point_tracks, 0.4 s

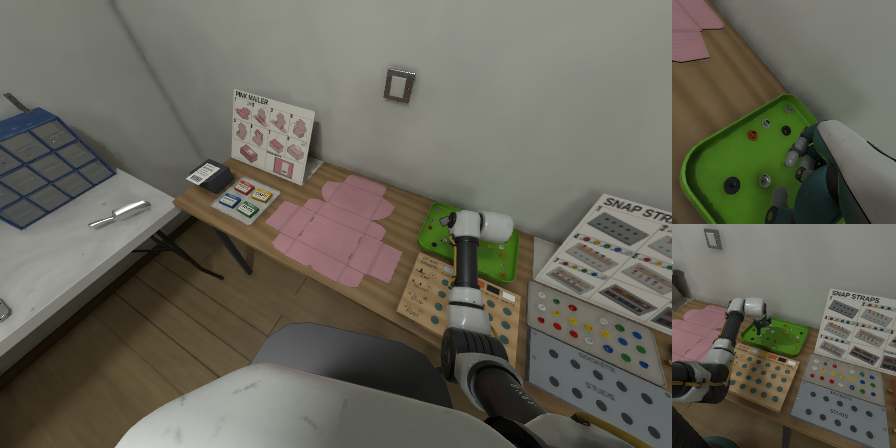R 395 41 778, 0 60 80, 20 -78 59, 12, tips 17 28 106, 18 66 107, 6 43 74, -10 40 66, -22 39 60. Base. Camera 1498, 0 -60 -80
0: (464.7, 212.7, 0.682)
1: (449.3, 238.6, 0.769)
2: (448.4, 231.0, 0.788)
3: (0.017, 0.028, 0.106)
4: (0.018, 0.066, 0.107)
5: (0.006, 0.043, 0.074)
6: (-0.010, 0.040, 0.066)
7: (-0.022, 0.039, 0.060)
base: (0.000, 0.000, 0.000)

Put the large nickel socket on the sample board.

0: (462.0, 216.0, 0.697)
1: (447.3, 241.1, 0.783)
2: (446.4, 233.4, 0.802)
3: (0.017, 0.027, 0.106)
4: (0.017, 0.066, 0.108)
5: (0.006, 0.044, 0.075)
7: (-0.021, 0.040, 0.059)
